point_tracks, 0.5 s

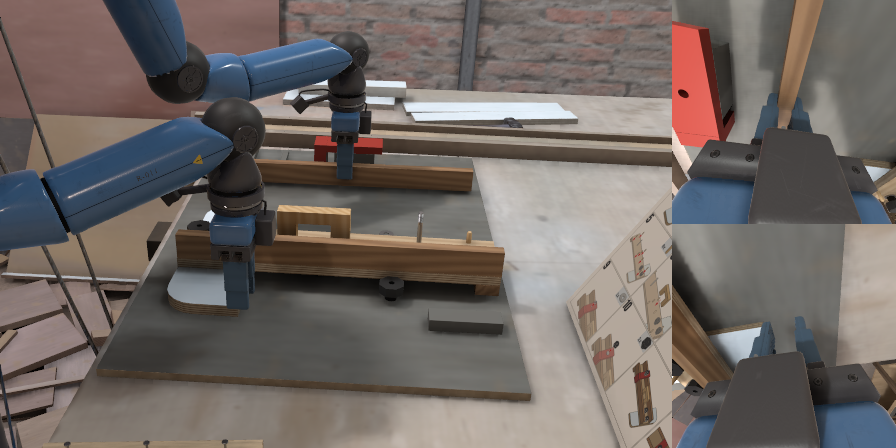R -124 88 985, -2 89 45, -8 45 -89, 29. L 17 -103 1432, -2 89 46, -7 46 -89, 18. Base. Camera 1411, 2 -89 -46
0: (235.9, 208.0, 0.931)
1: (243.3, 281.1, 1.007)
2: (236.0, 300.8, 0.963)
10: (345.6, 108.2, 1.377)
11: (343.4, 172.7, 1.415)
12: (344.6, 164.9, 1.449)
base: (0.000, 0.000, 0.000)

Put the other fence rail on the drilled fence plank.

0: (235.5, 208.0, 0.930)
1: (243.1, 281.1, 1.006)
2: (235.9, 300.9, 0.963)
10: (345.9, 100.0, 1.297)
11: (344.2, 166.6, 1.343)
12: (344.6, 162.2, 1.361)
